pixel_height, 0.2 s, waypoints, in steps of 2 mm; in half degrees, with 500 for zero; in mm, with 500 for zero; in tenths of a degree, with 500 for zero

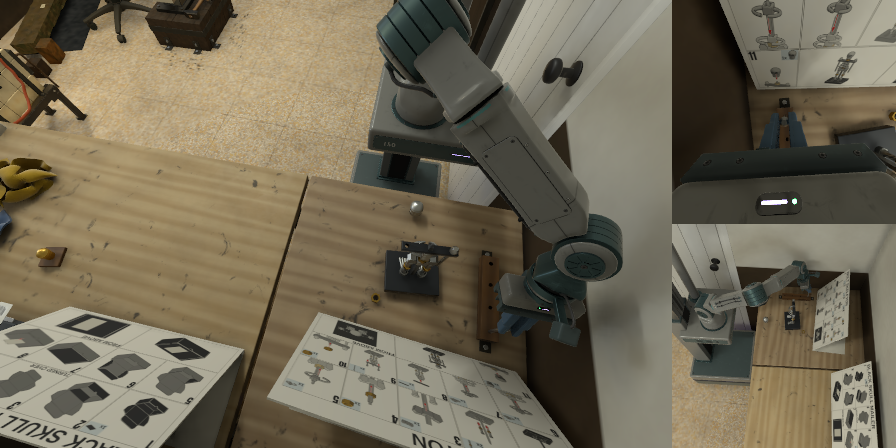R 303 596 64, -7 93 -35, -97 1 22, 12. Base. Camera 1526, -2 91 42, 100 2 0

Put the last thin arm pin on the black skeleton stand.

R502299510501499501488 B500500500
